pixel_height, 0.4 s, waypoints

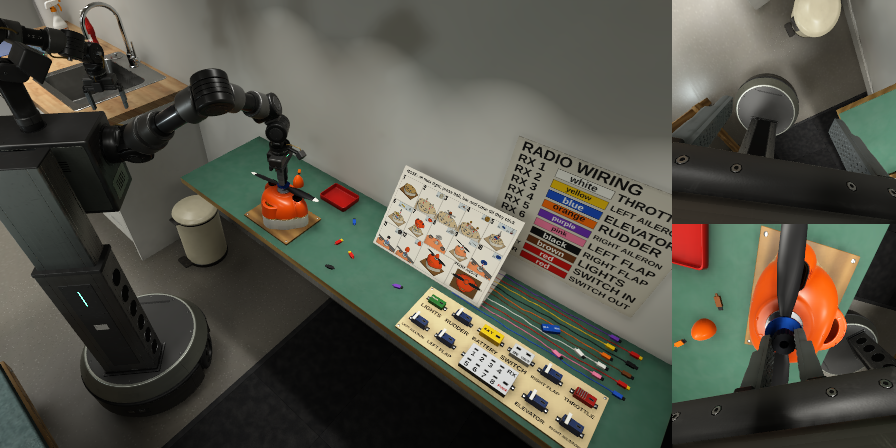R -185 938 1212, 0 100 1, -25 1 -97, 24. L -882 824 1531, 0 100 0, 99 0 10, 110. Base. Camera 1113, 0 69 72, 100 0 0

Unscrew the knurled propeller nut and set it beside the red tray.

R282180166500387500476 L110105289500500500500 B500500500
